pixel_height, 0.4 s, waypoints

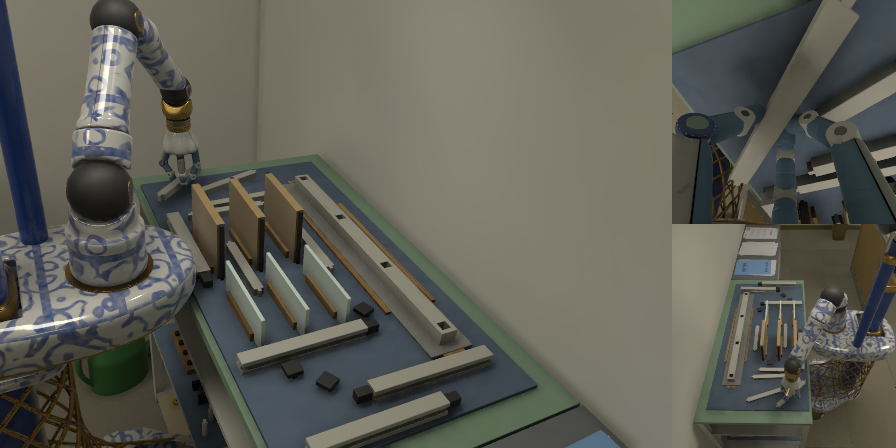R -336 771 1439, 4 100 -1, 94 -4 -34, 11, tips 0 -27 146, 6 4 144, -4 4 145. Base. Camera 818, 5 51 86, 100 -9 0

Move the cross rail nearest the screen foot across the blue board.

R183187026501499503516t500531484i469481470m532480466 B500500500
